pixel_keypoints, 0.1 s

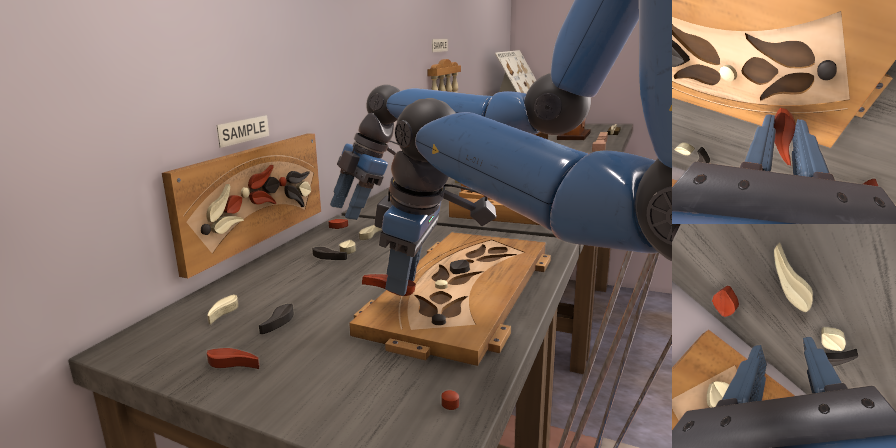R 19 -34 1102, -35 89 30, 54 45 -72, 46. L 93 77 754, -8 85 53, -46 44 -77, 24. Base. Camera 366, -7 -95 -30

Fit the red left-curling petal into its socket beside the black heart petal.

R526392525499461526512479521 L581465515565578526571569499 B500500500
